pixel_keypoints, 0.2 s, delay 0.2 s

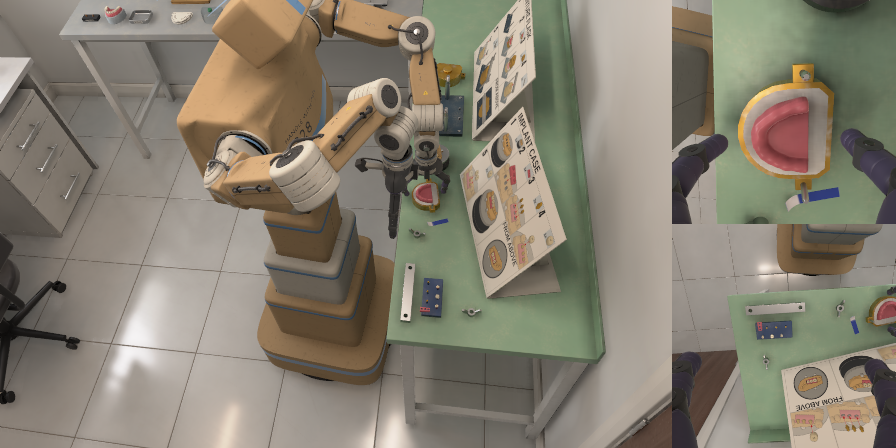R 140 -43 1236, 12 56 82, 25 -82 52, 126, tips 0 -74 146, 0 74 147. L 263 -97 1666, 11 55 82, 99 -7 -9, 90, tips 0 54 146, 0 -53 146. Base. Camera 1384, -12 -56 -82

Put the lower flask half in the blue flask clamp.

R561417500 L588417510607453509568457510t500500500i500500500 B500500500
